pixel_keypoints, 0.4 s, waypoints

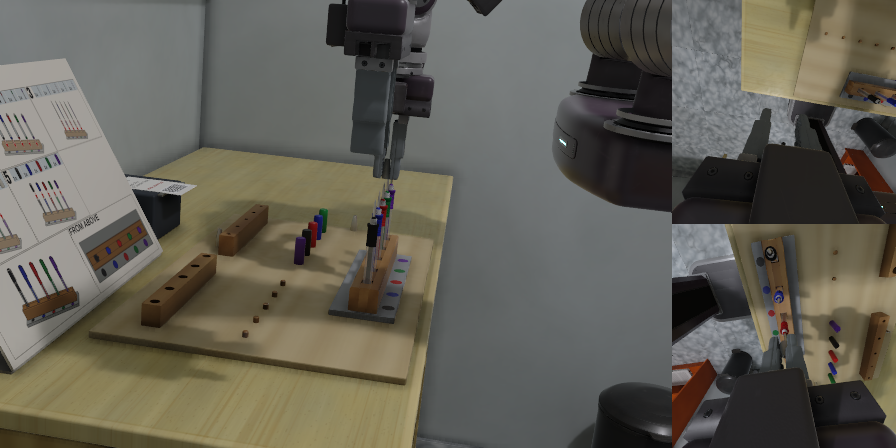R 66 -72 1087, -9 96 25, -99 -12 11, 10. L 32 -79 760, -8 96 25, 17 -24 96, 34. Base. Camera 369, 9 -96 -25

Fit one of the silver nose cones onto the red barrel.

R558287503556426503541424502 B500500500
